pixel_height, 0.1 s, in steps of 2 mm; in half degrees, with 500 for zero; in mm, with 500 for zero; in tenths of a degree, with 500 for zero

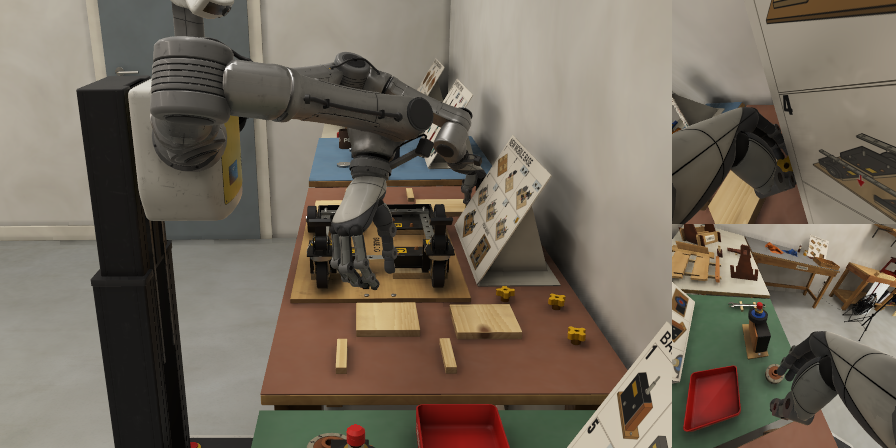R 58 434 1027, 28 96 -5, -65 15 -74, 36, tips 14 24 134, 25 76 135, 6 77 135, -11 77 132. L 385 634 1994, 0 100 0, -66 1 -75, 23, tips 15 -28 134, 26 -67 135, 7 -69 135, -11 -44 63. Base. Camera 1508, -1 33 95, 100 2 0

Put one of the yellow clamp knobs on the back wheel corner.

R378272537t500500500i500500500m500500500 L472201440500500500485t502479493i498512496m499509496r500499498 B500500500
